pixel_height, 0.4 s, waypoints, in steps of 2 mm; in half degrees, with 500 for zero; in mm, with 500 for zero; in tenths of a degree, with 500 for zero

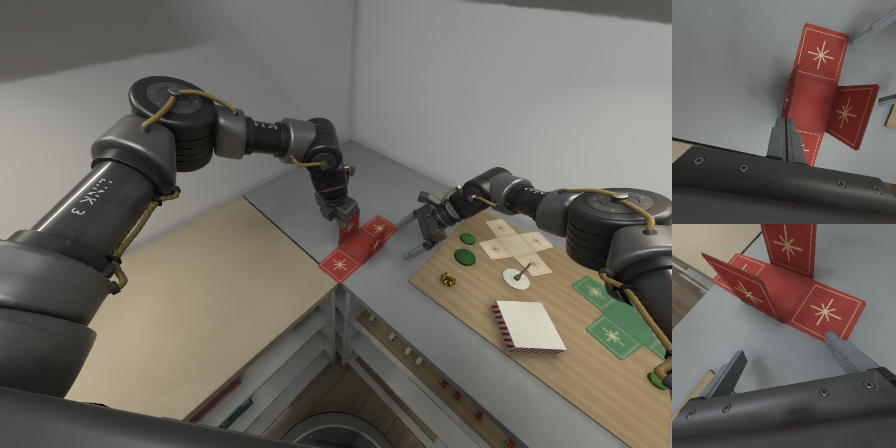R 201 589 491, -67 74 0, 0 1 100, 110. L 18 528 503, 17 97 19, 73 0 -69, 0. Base. Camera 1419, 0 73 69, 100 0 0

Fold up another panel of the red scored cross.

R404242415500502500500 L349215446500579499499 B500500500
